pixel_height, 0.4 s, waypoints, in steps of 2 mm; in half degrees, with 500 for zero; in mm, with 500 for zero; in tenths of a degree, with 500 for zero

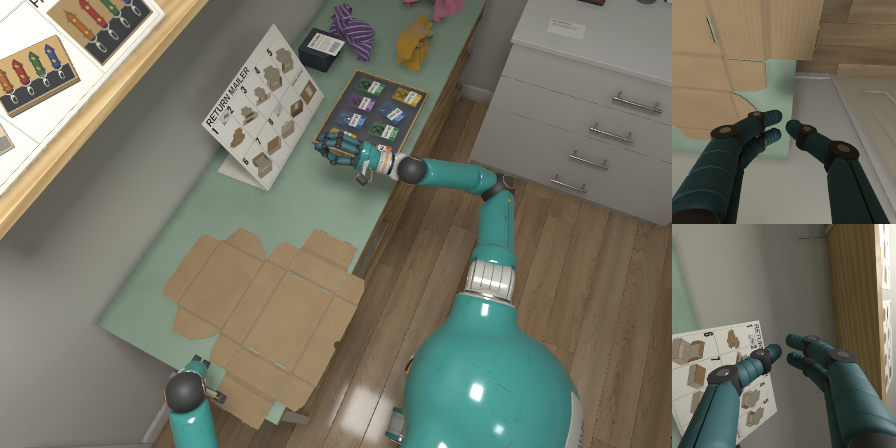R -82 884 646, -96 -21 21, 22 -98 2, 4, tips 0 -11 145, 12 10 147, -12 10 147. L -395 1051 120, -31 92 22, -47 5 -88, 4, tips 0 11 146, 12 -10 147, -12 -10 147. Base. Camera 2032, -5 90 44, 100 5 0

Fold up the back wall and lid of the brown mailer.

R289176545517490454499i500500501m500500501 L191375491500500500499i500500500m500500500 B500500500
